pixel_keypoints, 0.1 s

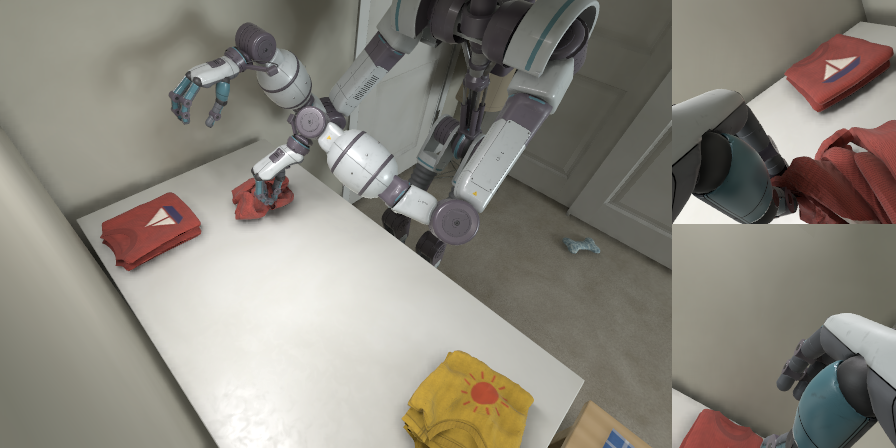R -359 -275 942, -41 83 38, -60 7 -79, 51, tips 21 22 153, 30 93 154, 6 94 154. L -196 -81 1058, -15 71 69, 79 -34 52, 0, tips 19 -45 154, 26 -64 155, 6 -61 153. Base. Camera 841, 5 -68 -73

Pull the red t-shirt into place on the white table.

R375273499375344503348337496t500500500i500500500m500501500 L436398462437450463431454462t506470488i503522491m500506497 B500500500
